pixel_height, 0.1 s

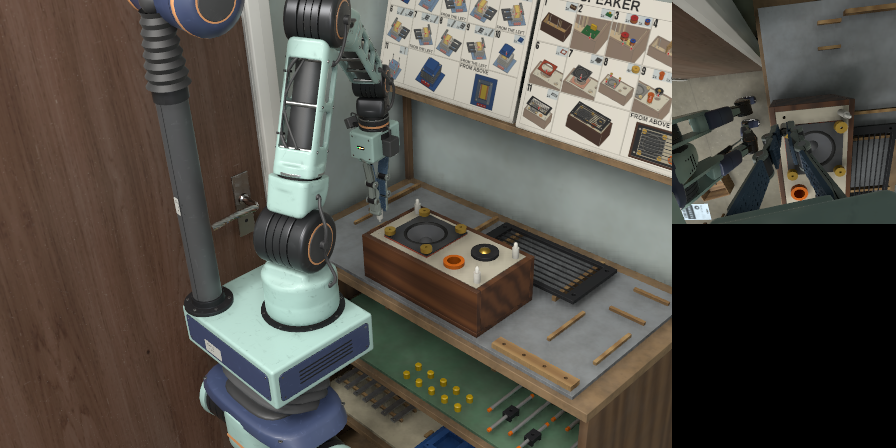R 26 895 1592, 0 100 -1, 63 0 77, 12. Base. Camera 1090, -4 51 86, 100 7 0

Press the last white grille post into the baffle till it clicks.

R377209178501499500488 B500500500
